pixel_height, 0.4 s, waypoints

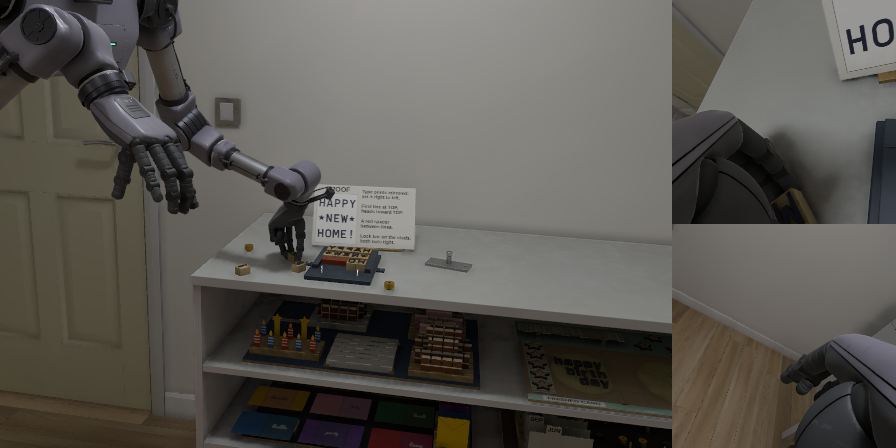R -242 213 900, 0 100 0, 91 0 -42, 96, tips 15 -12 123, 26 105 124, 5 106 125, -16 106 122, -40 102 103. L -90 538 1685, 13 97 -19, 55 -22 -81, 29, tips 15 -23 124, 22 -67 126, 5 -67 126, -11 -40 66, -27 -38 59. Base. Camera 558, 1 26 97, 100 -4 0

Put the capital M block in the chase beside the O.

R151195345 L294251025500507500484t501490498i500503499m500504498r500500497l500500498 B500500500
